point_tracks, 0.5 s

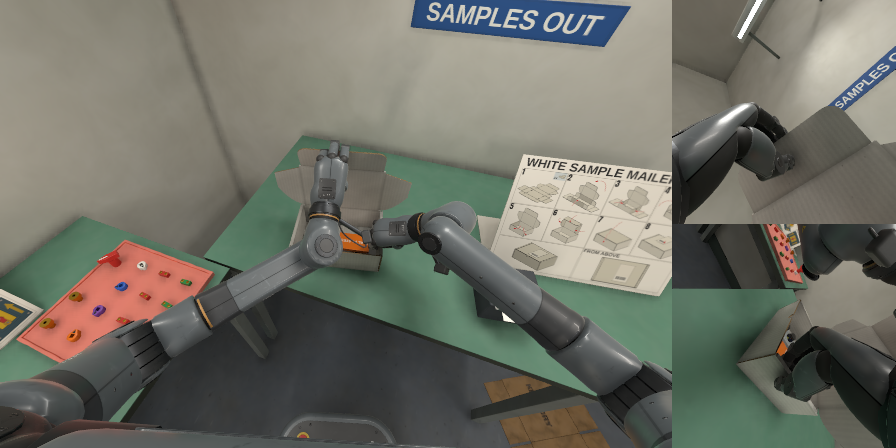R 119 54 711, -2 27 96, -99 -11 1, 4, tips 16 38 123, 25 59 124, 6 59 124, -13 40 64. L 11 -148 612, 11 -58 80, -2 81 59, 12, tips 17 -35 123, 25 -65 124, 6 -61 124, -13 -41 65. Base. Head 3 50. Camera 647, 0 -64 -77
0: (390.0, 232.9, 0.596)
1: (384.7, 244.1, 0.711)
2: (375.6, 243.1, 0.711)
3: (0.016, 0.038, 0.123)
4: (0.025, 0.059, 0.124)
5: (0.006, 0.059, 0.124)
6: (-0.013, 0.040, 0.064)
10: (333.7, 182.1, 0.515)
11: (339.5, 164.2, 0.621)
12: (339.9, 151.0, 0.602)
13: (0.017, -0.035, 0.123)
14: (0.025, -0.065, 0.124)
15: (0.006, -0.061, 0.124)
16: (-0.013, -0.041, 0.065)
base: (0.000, 0.000, 0.000)
head: (0.050, 0.872)

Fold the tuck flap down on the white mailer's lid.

0: (390.2, 232.9, 0.596)
1: (384.0, 243.9, 0.711)
2: (376.5, 243.1, 0.711)
3: (0.020, 0.062, 0.113)
4: (0.024, 0.046, 0.120)
5: (0.006, 0.047, 0.119)
6: (-0.013, 0.040, 0.060)
10: (332.3, 216.9, 0.545)
11: (338.3, 181.7, 0.630)
12: (338.3, 175.0, 0.615)
13: (0.019, -0.054, 0.116)
14: (0.024, -0.052, 0.120)
15: (0.006, -0.047, 0.118)
16: (-0.013, -0.041, 0.059)
